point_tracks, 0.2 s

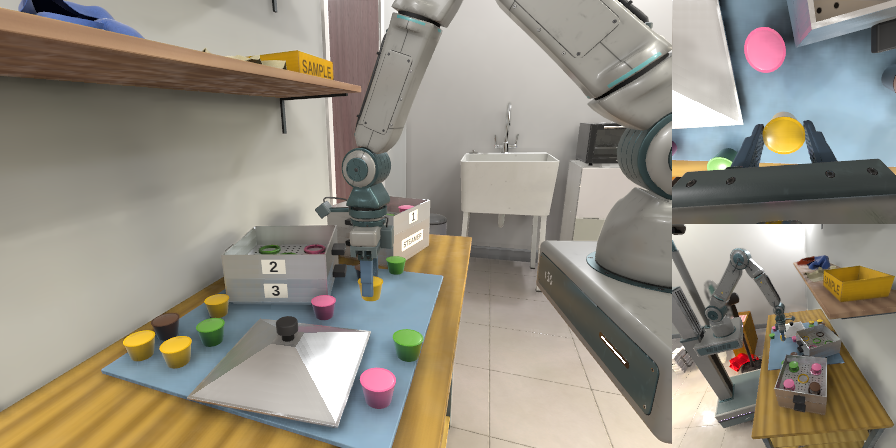R 66 114 710, 5 96 26, 26 -27 93, 47. Camera 382, -4 -96 -27
0: (367.3, 222.3, 0.678)
1: (366.1, 290.1, 0.679)
2: (372.1, 275.5, 0.741)

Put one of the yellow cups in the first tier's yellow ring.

0: (368.4, 201.7, 0.717)
1: (367.4, 265.8, 0.718)
2: (372.9, 254.2, 0.779)
